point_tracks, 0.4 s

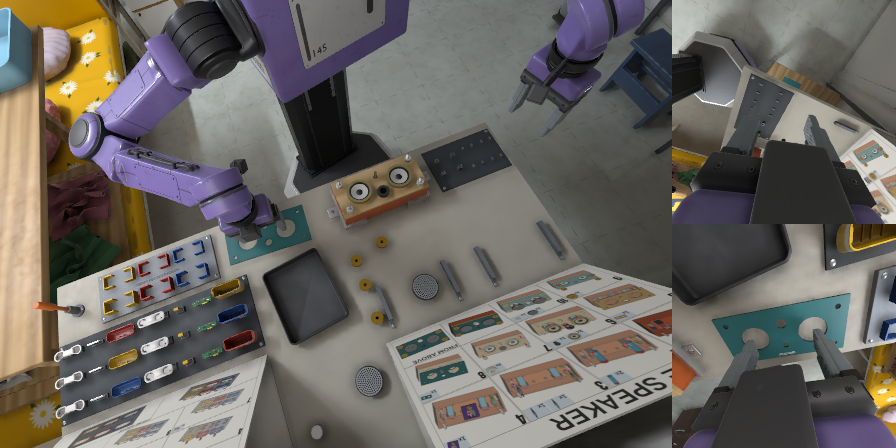R -161 13 715, 9 29 95, -95 30 0, 80. L 371 -205 621, 11 36 93, 58 74 -35, 63. Base. Camera 685, -11 -36 -93
0: (241.2, 210.7, 0.601)
1: (282.9, 221.9, 0.715)
2: (239.4, 235.8, 0.715)
10: (565.5, 63.7, 0.510)
11: (548.8, 128.8, 0.607)
12: (514.2, 101.6, 0.636)
base: (0.000, 0.000, 0.000)

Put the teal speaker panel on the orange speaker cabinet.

0: (245.8, 214.5, 0.621)
1: (285.7, 225.0, 0.736)
2: (243.4, 238.9, 0.735)
10: (565.6, 63.7, 0.510)
11: (548.9, 128.8, 0.607)
12: (514.3, 101.6, 0.636)
